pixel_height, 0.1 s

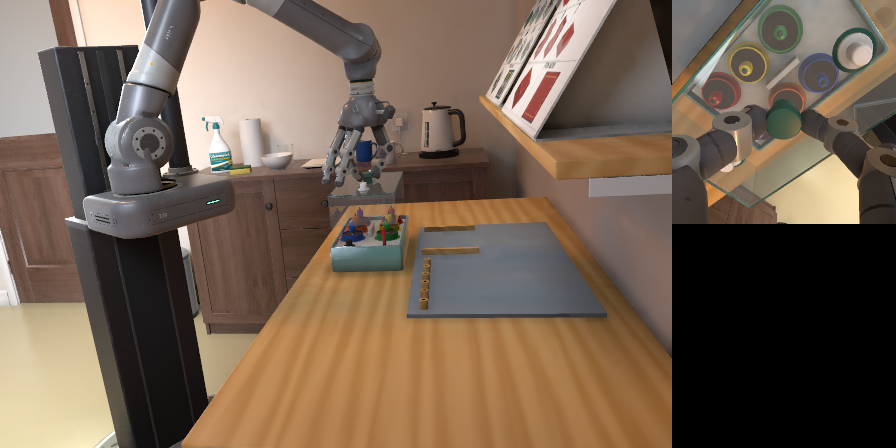R 53 216 1259, -2 100 0, -84 -1 -55, 23, tips 0 -25 175, 30 100 175, 0 22 177, -30 95 177. Base. Camera 422, -2 26 97, 100 9 0

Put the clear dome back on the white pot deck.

R367179184501500499485t500518493i500500500m500472488r500500500 B500500500
